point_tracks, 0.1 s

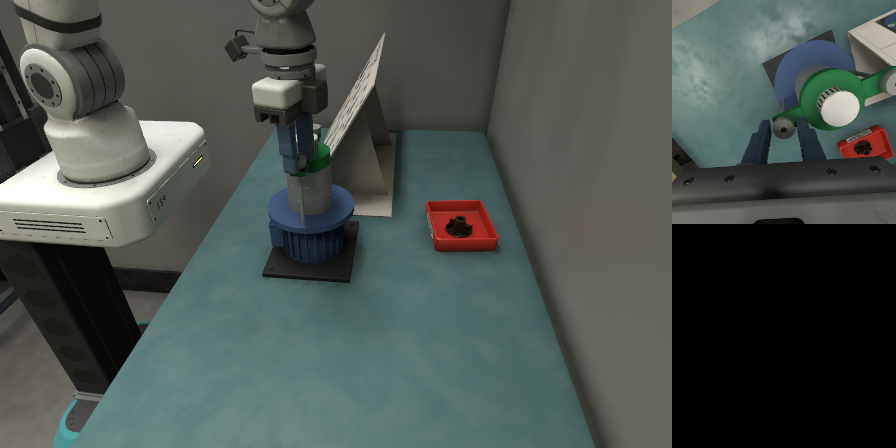R -54 -93 619, 3 82 57, 46 -52 72, 31. Base. Camera 491, -3 -82 -57
0: (289.6, 73.0, 0.550)
1: (288.1, 165.5, 0.601)
2: (306.4, 150.9, 0.637)
base: (0.000, 0.000, 0.000)

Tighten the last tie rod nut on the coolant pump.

0: (289.7, 72.3, 0.550)
1: (296.9, 165.6, 0.598)
2: (298.3, 149.8, 0.639)
